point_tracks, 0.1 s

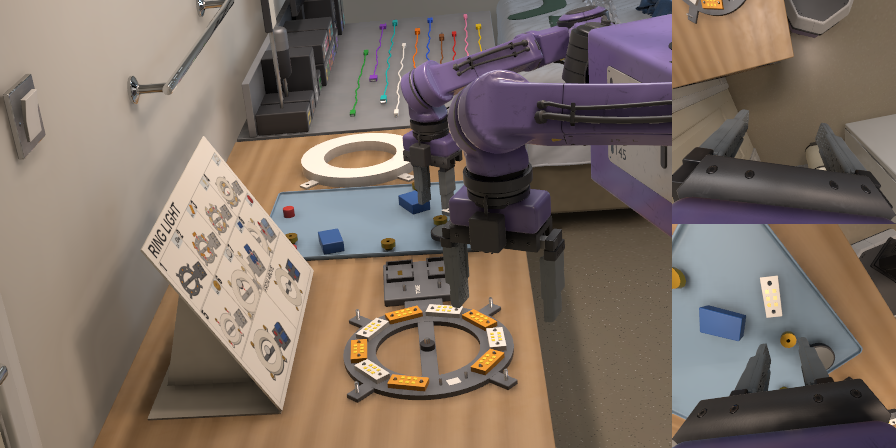R 180 -46 2016, 11 91 41, 77 18 -61, 40. L 181 80 1195, 12 90 41, 87 11 -48, 94. Base. Camera 868, -12 -90 -41
0: (430.0, 134.6, 1.967)
1: (421.3, 194.4, 2.034)
2: (448.9, 200.1, 1.997)
10: (498.0, 195.6, 1.146)
11: (555.7, 306.0, 1.168)
12: (455.0, 290.9, 1.223)
base: (0.000, 0.000, 0.000)

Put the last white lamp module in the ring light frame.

0: (445.7, 126.0, 2.006)
1: (437.9, 184.4, 2.076)
2: (463.9, 190.5, 2.036)
10: (498.0, 195.6, 1.145)
11: (555.7, 306.1, 1.168)
12: (454.9, 291.0, 1.222)
